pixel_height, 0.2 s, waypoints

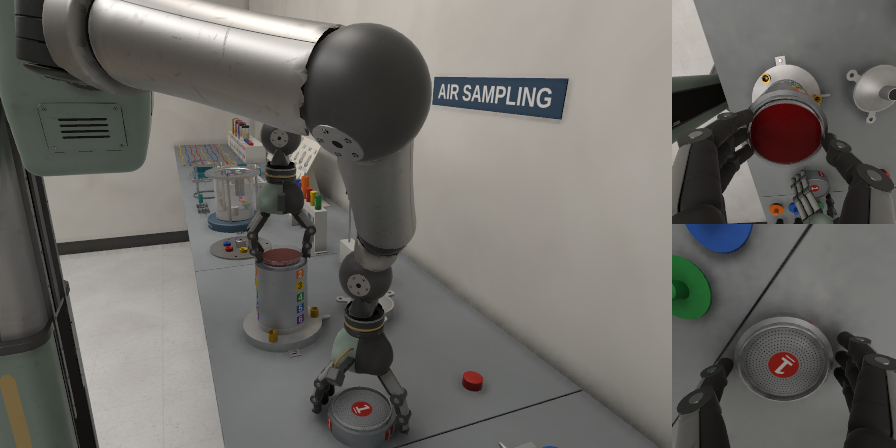R 49 500 564, 1 100 -1, -90 1 44, 119, tips 0 -69 145, 23 68 147, 0 67 147, -23 67 147. L -108 341 833, -3 100 0, 99 3 14, 82, tips 0 52 145, 23 -42 147, 0 -48 147, -23 -42 147. Base. Camera 527, 1 32 95, 100 -2 0

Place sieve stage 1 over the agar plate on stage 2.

R360409024500500500482t500510500i500490500m500490500r500490500 L280250185500500500501t500501500i500499500m500499500r500499500 B500500500
